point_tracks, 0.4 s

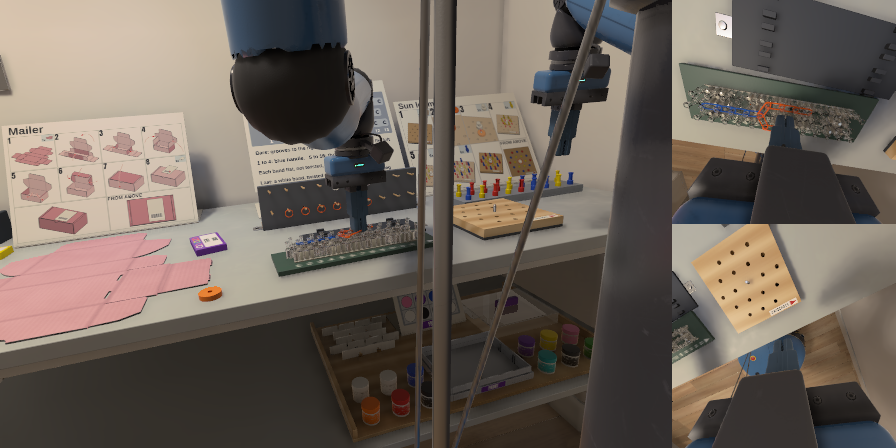R 380 -131 638, 8 91 42, 100 -7 -4, 2. L 40 0 671, 8 95 28, 96 -16 25, 1. Base. Camera 250, -8 -96 -28
0: (570.9, 70.0, 0.589)
1: (552.0, 146.4, 0.639)
2: (565.0, 145.4, 0.638)
10: (352.7, 155.1, 0.637)
11: (362.8, 221.8, 0.674)
12: (351.9, 223.7, 0.669)
base: (0.000, 0.000, 0.000)

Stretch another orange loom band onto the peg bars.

0: (571.2, 70.0, 0.588)
1: (550.9, 146.6, 0.639)
2: (566.4, 145.3, 0.638)
10: (355.8, 155.3, 0.634)
11: (367.1, 222.6, 0.668)
12: (353.4, 223.8, 0.668)
